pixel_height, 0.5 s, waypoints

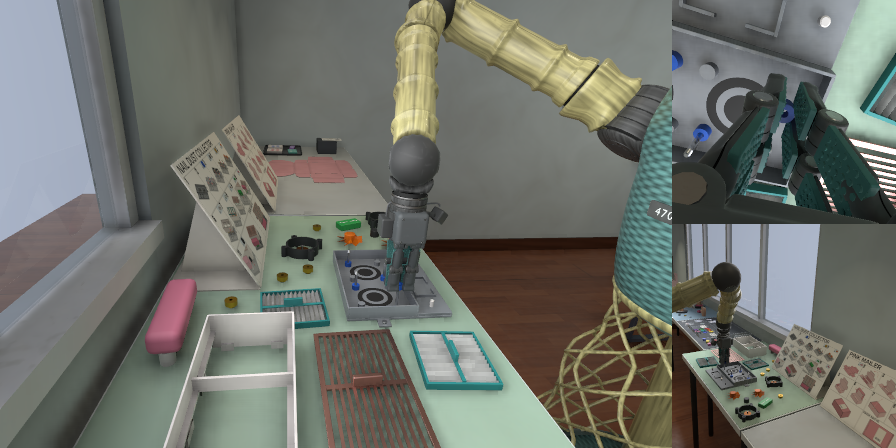R 135 359 636, -1 100 0, 11 0 -99, 9. Base. Camera 426, 1 36 93, 100 -4 0

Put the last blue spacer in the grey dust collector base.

R396295030500500500498 B500500500
